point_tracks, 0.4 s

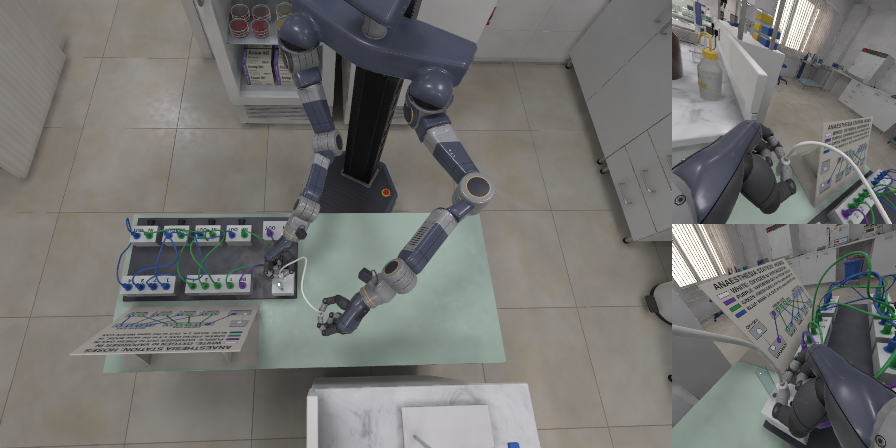R -175 171 1119, 12 93 35, -98 17 -11, 3, tips 18 33 107, 18 58 109, 7 45 63, -10 43 56, -22 42 51. L -46 237 918, -84 5 54, 17 -92 36, 3, tips 18 -33 106, 18 -58 107, 7 -45 63, -10 -43 56, -22 -42 51. Base. Camera 1963, 4 -36 -93
0: (273.3, 242.5, 1.077)
1: (283.8, 276.1, 1.120)
2: (276.7, 277.4, 1.118)
3: (0.018, 0.033, 0.107)
4: (0.018, 0.058, 0.109)
5: (0.007, 0.045, 0.063)
6: (-0.010, 0.043, 0.056)
7: (-0.022, 0.042, 0.051)
10: (357.6, 317.9, 0.853)
11: (318.3, 309.3, 0.922)
12: (316.7, 318.1, 0.914)
13: (0.018, -0.033, 0.106)
14: (0.018, -0.058, 0.107)
15: (0.007, -0.045, 0.063)
16: (-0.010, -0.043, 0.056)
17: (-0.022, -0.042, 0.051)
base: (0.000, 0.000, 0.000)

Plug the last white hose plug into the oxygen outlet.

0: (274.1, 243.5, 1.087)
1: (284.0, 276.9, 1.129)
2: (277.8, 278.0, 1.127)
3: (0.019, 0.051, 0.097)
4: (0.022, 0.041, 0.097)
6: (-0.010, 0.043, 0.055)
7: (-0.021, 0.041, 0.051)
10: (356.1, 318.5, 0.855)
11: (316.4, 311.0, 0.921)
12: (315.0, 318.8, 0.914)
13: (0.019, -0.040, 0.103)
14: (0.021, -0.050, 0.102)
15: (0.007, -0.044, 0.063)
